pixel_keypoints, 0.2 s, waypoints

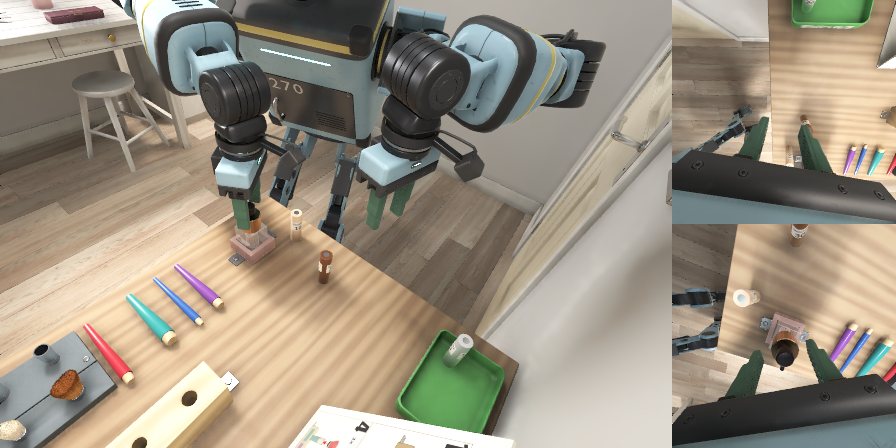R -152 -26 589, -10 70 71, -9 70 -70, 60. L 76 -16 512, -10 69 72, -77 40 -49, 42. Base. Camera 520, 10 -70 -71

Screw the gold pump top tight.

R398352449 L567383500534495500562472500 B500500500
